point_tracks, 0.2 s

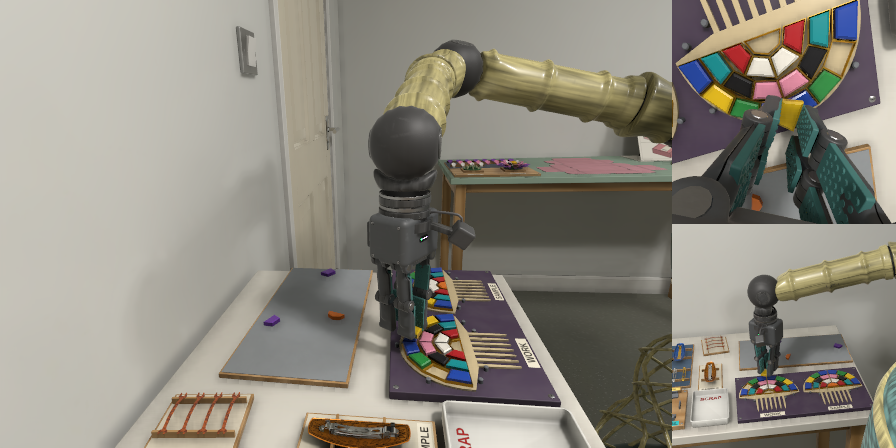R 91 125 549, 4 96 29, -68 24 -69, 17. Camera 338, -4 -96 -29
0: (403.3, 231.0, 0.514)
1: (409.8, 309.9, 0.562)
2: (394.5, 320.7, 0.536)

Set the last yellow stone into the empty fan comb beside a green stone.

0: (422.2, 246.9, 0.471)
1: (427.2, 331.6, 0.518)
2: (413.2, 343.4, 0.494)
